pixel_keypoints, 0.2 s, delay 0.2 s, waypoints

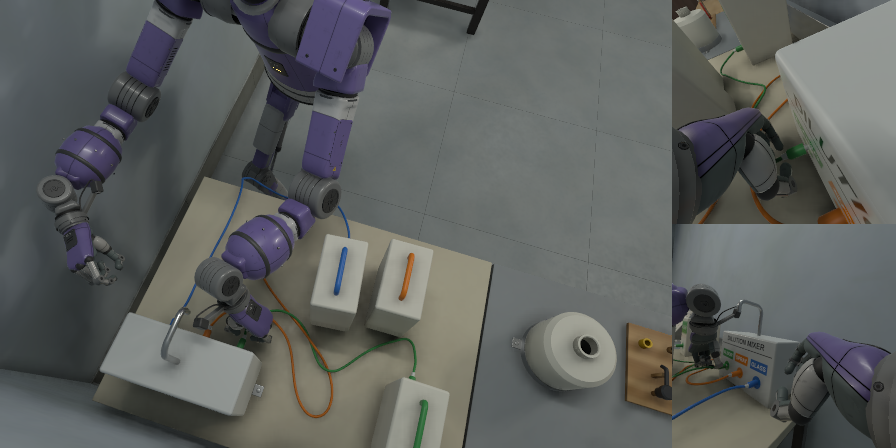R -473 114 952, 56 66 50, 10 54 -84, 12, tips 18 28 106, 18 66 107, 7 43 74, -10 40 66. L -209 255 991, -39 50 77, -90 -39 -20, 12, tips 18 -28 107, 17 -66 108, 6 -43 74, -10 -40 66. Base. Camera 1840, 5 -41 -91

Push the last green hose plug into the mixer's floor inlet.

R238523499287568502281585496t500500500i500499500m500500500r500500500 L422641500405663501413668500t500496500i501508500m500500500r500500499 B501500500
